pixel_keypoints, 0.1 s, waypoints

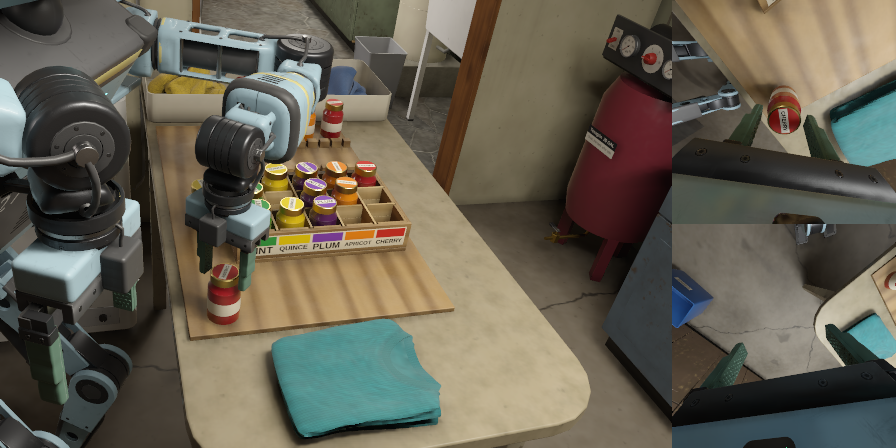R -217 103 572, -13 82 55, 21 -52 83, 110. L -163 71 947, -13 82 55, 88 35 -32, 58. Base. Camera 1470, 13 -82 -55

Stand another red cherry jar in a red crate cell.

L393470500404582504375561496 B500500500
